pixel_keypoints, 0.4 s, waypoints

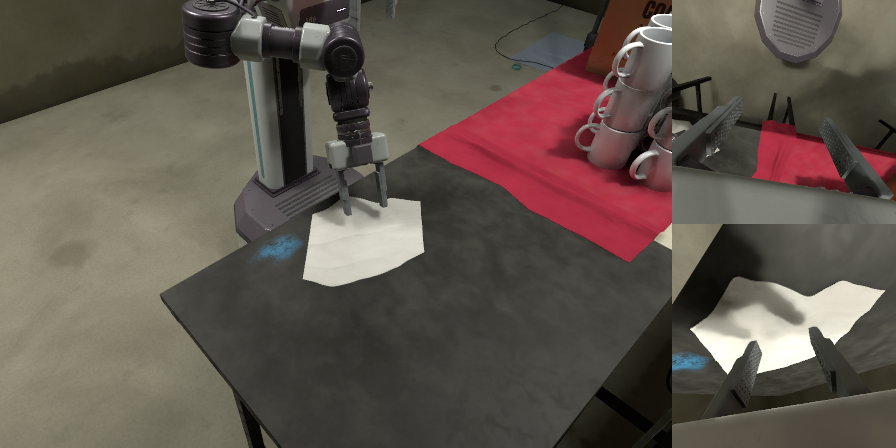R 58 -31 964, 16 95 28, 95 -22 20, 63. L 86 -476 1137, 0 72 69, 75 -46 48, 104. Camera 1407, 0 -73 -69

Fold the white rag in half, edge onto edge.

R557395472544484501571480488 L539124500554183500517204500
